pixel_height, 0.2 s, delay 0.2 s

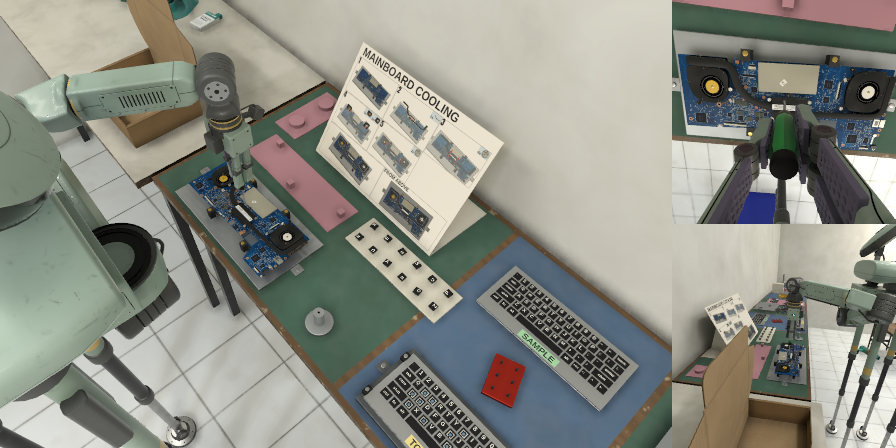R -212 820 733, 0 100 -1, 71 0 -70, 20. Base. Camera 974, 0 81 59, 100 0 0

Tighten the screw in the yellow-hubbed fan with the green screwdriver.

R229163155501393501480
